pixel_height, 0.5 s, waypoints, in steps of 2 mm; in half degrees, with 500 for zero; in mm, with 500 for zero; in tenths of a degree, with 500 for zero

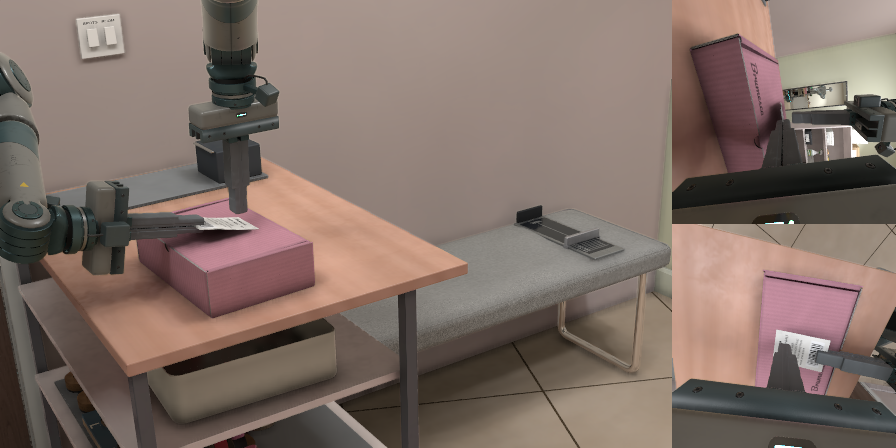R -175 475 1351, -5 100 5, -83 -1 -55, 0. L -241 490 1314, 81 20 55, 17 -98 12, 0. Base. Camera 1331, -2 36 93, 100 5 0

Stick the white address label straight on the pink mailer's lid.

R238222412500499499500 L192227418500500500499 B500500500
